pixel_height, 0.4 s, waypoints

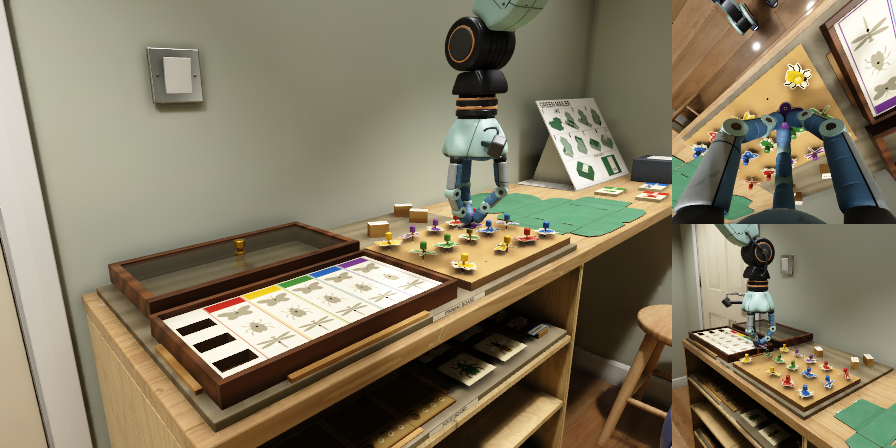R 209 183 705, 0 100 0, -89 0 46, 5, tips 0 -9 146, 10 5 146, -10 5 146. Base. Camera 291, -1 27 96, 100 3 0

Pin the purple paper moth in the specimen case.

R385217109500511500495t500513493i483491489m517491489
